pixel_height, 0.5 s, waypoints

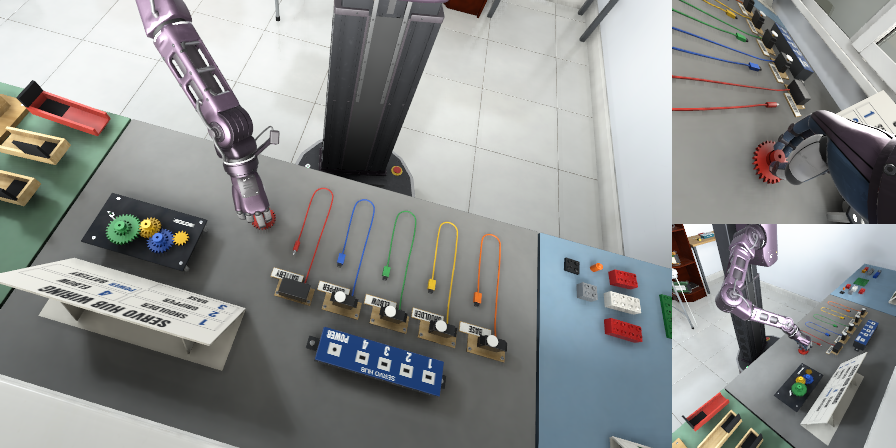R -101 681 333, 0 100 0, 34 0 -94, 13, tips 13 27 104, 20 52 105, 6 52 105, -8 34 54, -18 33 49. Base. Camera 705, 8 90 42, 100 -9 0

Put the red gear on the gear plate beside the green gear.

R260209041500500500487t501504499i500499499m500498499r500500497l500500498 B500500500
